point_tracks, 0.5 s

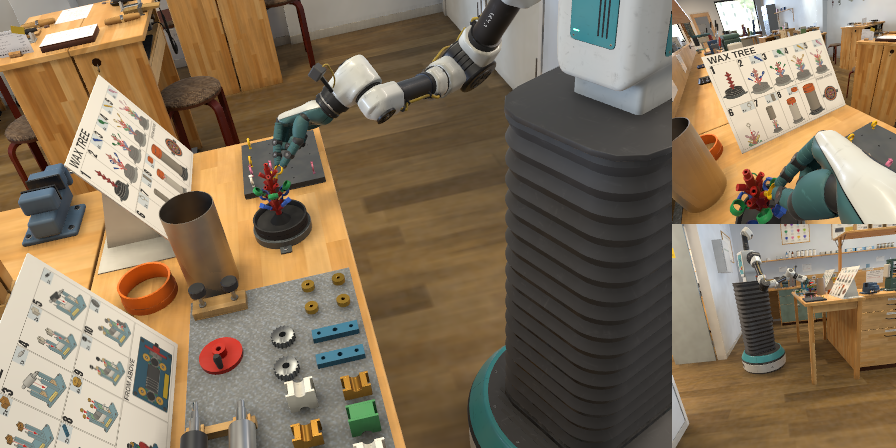R -109 -128 1283, -30 95 2, -80 -27 54, 0, tips 15 42 124, 16 55 126, 7 43 70, -9 40 62, -21 39 56. Base. Camera 1657, -16 -78 -60
0: (299.1, 103.0, 1.281)
1: (284.9, 160.7, 1.278)
2: (277.5, 158.6, 1.289)
3: (0.015, 0.042, 0.124)
4: (0.016, 0.055, 0.126)
5: (0.007, 0.043, 0.070)
6: (-0.009, 0.040, 0.062)
7: (-0.021, 0.039, 0.056)
base: (0.000, 0.000, 0.000)

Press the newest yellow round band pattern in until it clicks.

0: (300.8, 95.7, 1.282)
1: (287.1, 153.4, 1.279)
2: (279.6, 151.5, 1.290)
3: (0.016, 0.043, 0.123)
4: (0.017, 0.052, 0.124)
5: (0.007, 0.044, 0.070)
6: (-0.010, 0.041, 0.062)
7: (-0.021, 0.040, 0.056)
base: (0.000, 0.000, 0.002)
